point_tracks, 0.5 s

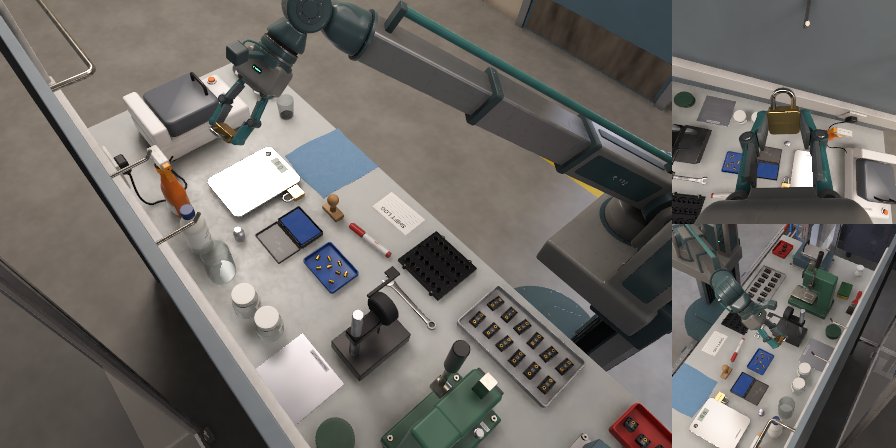R -178 -161 786, -58 76 30, -75 -64 16, 39. Base. Camera 1042, 0 -56 -83
0: (267.2, 65.5, 0.750)
1: (241.2, 137.6, 0.781)
2: (216.1, 116.1, 0.791)
base: (0.000, 0.000, 0.000)

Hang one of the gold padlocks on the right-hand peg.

0: (233.8, 69.0, 0.710)
1: (198.0, 140.8, 0.728)
2: (182.8, 122.8, 0.750)
